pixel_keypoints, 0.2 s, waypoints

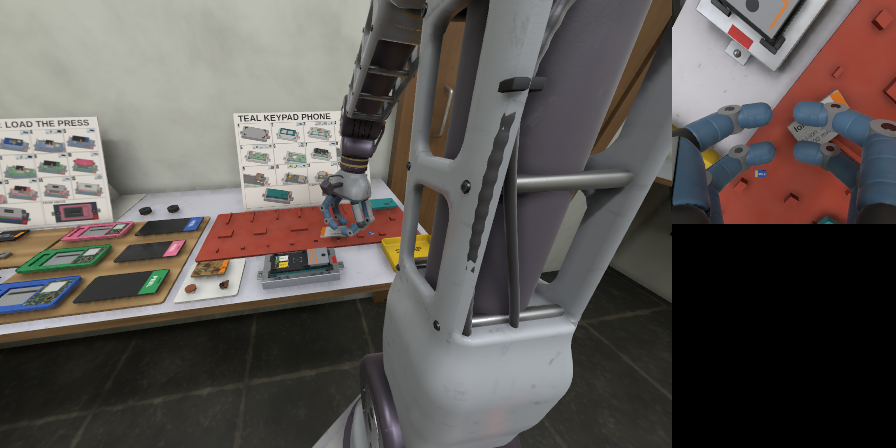R 19 14 554, -12 88 46, -75 -38 53, 15, tips 18 -16 131, 18 15 131, -18 15 131, -18 -15 131. Base. Head -41 34. Camera 368, 0 -83 -56

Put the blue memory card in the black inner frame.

R523435516517507516510497528t500500500i500500500m500500500r500500500 B500500500
